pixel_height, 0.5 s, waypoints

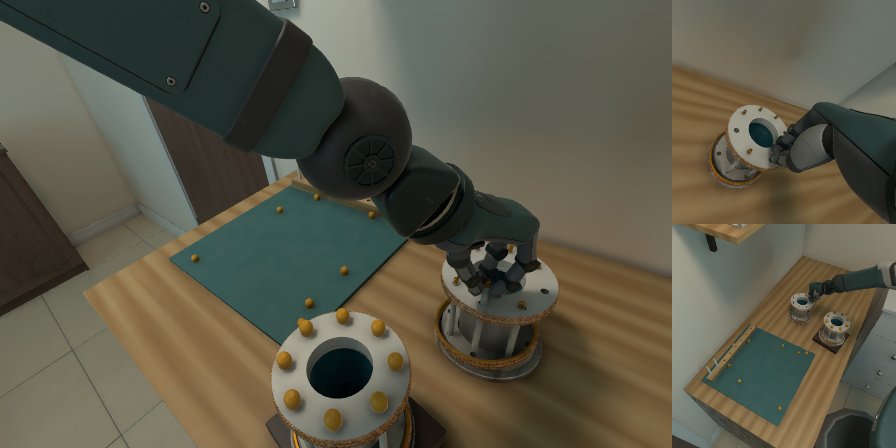R 124 276 263, 8 99 7, 98 -9 19, 0, tips 15 39 124, 21 50 126, 4 55 125. Base. Camera 425, -7 57 82, 99 13 0

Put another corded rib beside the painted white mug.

R481290135t500502500i500500500m500500500 B500500500
